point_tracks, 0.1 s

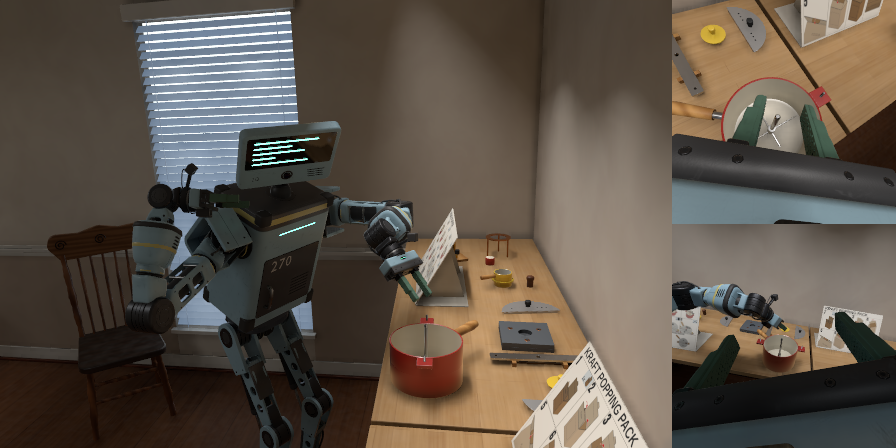R -258 -60 1437, 100 4 -7, -6 -8 -99, 110. L 230 190 1453, 50 77 -39, -78 21 -59, 40. Base. Camera 838, -5 -96 -27
0: (195.0, 199.3, 1.444)
1: (244.4, 203.7, 1.501)
2: (232.7, 197.6, 1.372)
10: (395.7, 257.9, 1.500)
11: (412.0, 296.5, 1.435)
12: (427.3, 290.1, 1.471)
base: (0.000, 0.000, 0.000)

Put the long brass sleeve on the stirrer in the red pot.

0: (195.0, 199.3, 1.445)
1: (244.4, 203.6, 1.501)
2: (232.7, 197.6, 1.372)
10: (396.1, 241.6, 1.510)
11: (413.3, 279.0, 1.447)
12: (427.9, 272.9, 1.484)
